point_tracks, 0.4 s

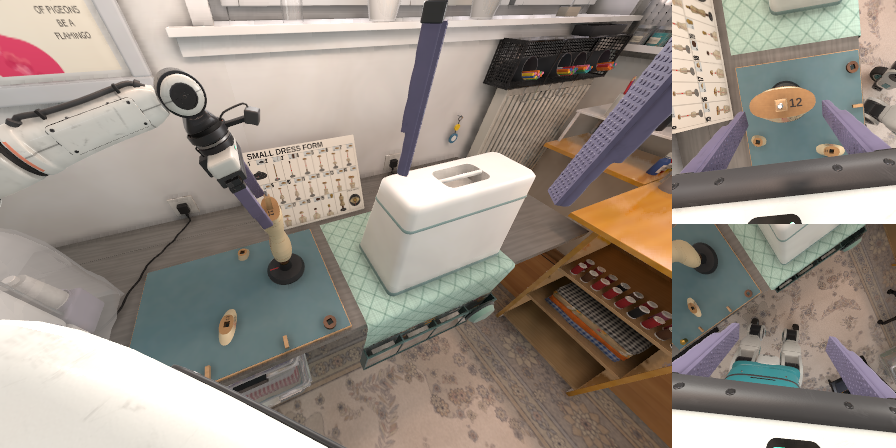R 138 -49 215, 0 71 70, 94 25 -25, 128. L -178 -42 538, 24 62 75, 37 65 -66, 109. Base. Camera 633, 0 -71 -70
0: (571.9, -6.6, 0.131)
1: (401.1, 158.9, 0.233)
2: (571.3, 188.2, 0.197)
10: (231.8, 165.0, 0.449)
11: (265.3, 223.2, 0.495)
12: (257.1, 190.6, 0.581)
base: (0.000, 0.000, 0.000)

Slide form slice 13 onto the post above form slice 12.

0: (571.9, -6.8, 0.131)
1: (401.0, 158.9, 0.233)
2: (571.3, 188.3, 0.197)
10: (216.5, 187.9, 0.449)
11: (252.0, 243.5, 0.493)
12: (233.6, 216.7, 0.571)
